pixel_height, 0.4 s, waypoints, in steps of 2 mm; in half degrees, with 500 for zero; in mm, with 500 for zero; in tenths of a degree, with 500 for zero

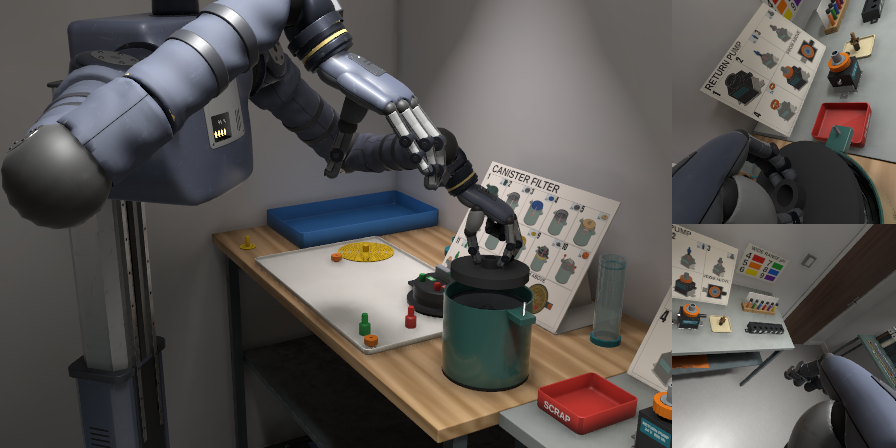R 49 217 864, 0 100 0, 95 0 -31, 96, tips 15 -12 123, 21 106 124, 4 106 125, -13 107 122, -28 104 102. L 273 501 1346, 0 100 1, -97 0 25, 26, tips 15 -25 124, 24 -65 125, 6 -67 126, -11 -43 56, -22 -42 51. Base. Camera 1578, 0 31 95, 100 1 0

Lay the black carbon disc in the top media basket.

R380170681 L489276520500500499485t501483496i499507498m500509497r500500500l501501500 B500500500
